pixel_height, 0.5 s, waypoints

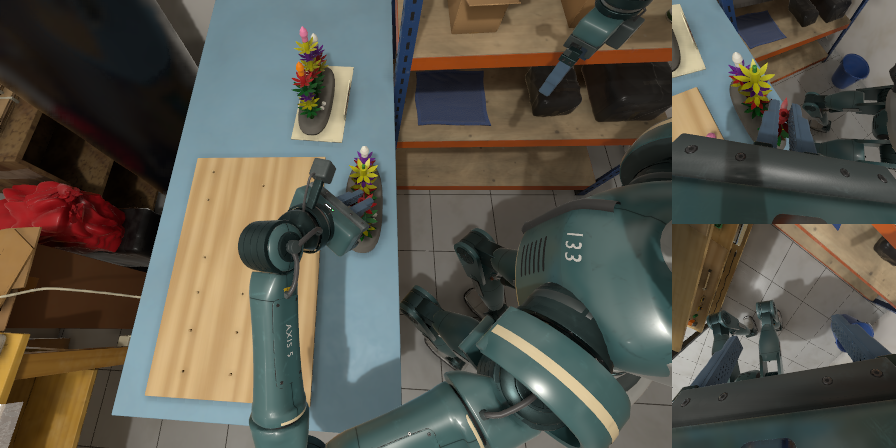R 404 481 472, 0 100 0, 74 0 68, 110. L 3 477 211, 53 64 55, 72 0 -69, 13. Base. Camera 681, -8 94 33, 100 9 0

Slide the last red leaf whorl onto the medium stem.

L361202192500500500487 B500500500
